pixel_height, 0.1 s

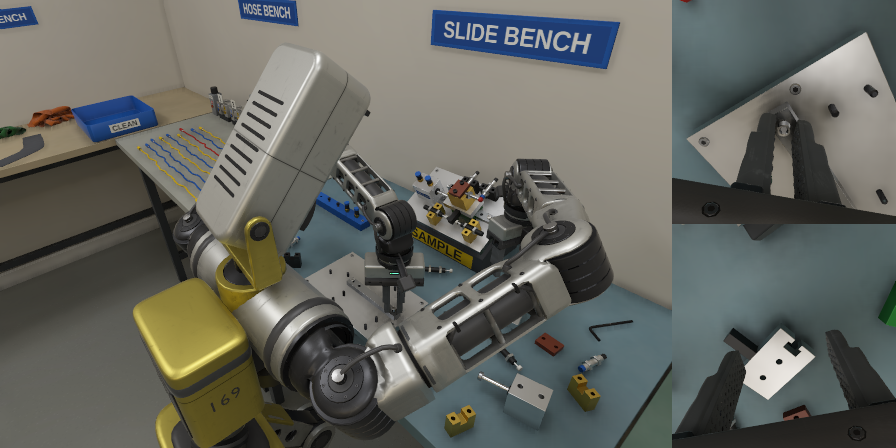R 329 573 672, 0 100 0, 94 0 34, 62. L 79 614 613, 0 100 0, -100 0 10, 14. Base. Camera 659, -3 55 83, 100 6 0

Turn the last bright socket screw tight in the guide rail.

R509264087 L393305045500464500500 B500500500
